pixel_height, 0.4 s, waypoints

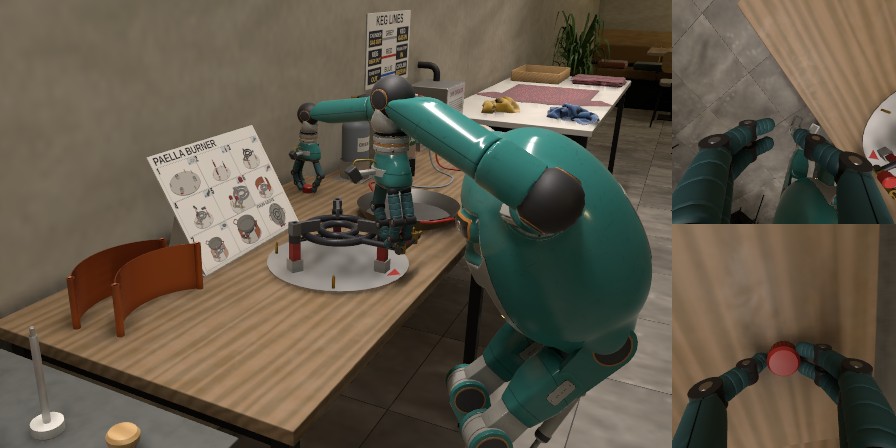R -82 629 2066, -1 100 1, -80 -2 60, 30, tips 0 -26 146, 12 21 147, -12 22 146. L 98 411 1065, 2 100 -4, -39 4 92, 20, tips 0 19 146, 12 -18 147, -12 -19 146. Base. Camera 650, 0 34 94, 100 -1 0

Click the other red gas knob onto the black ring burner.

R307179040500500500482t500526490i500483494m500480493 L389235238500500500499t500500499i500500500m500501500
